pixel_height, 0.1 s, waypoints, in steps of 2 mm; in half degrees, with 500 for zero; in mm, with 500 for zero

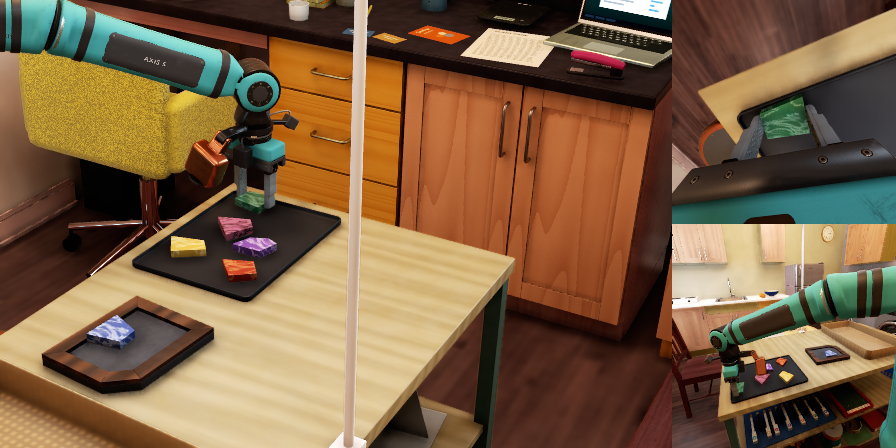R -138 898 1819, 0 100 0, 80 0 -60, 58. Camera 1741, 1 46 89, 100 -2 0

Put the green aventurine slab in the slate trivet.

R254194422500500500497
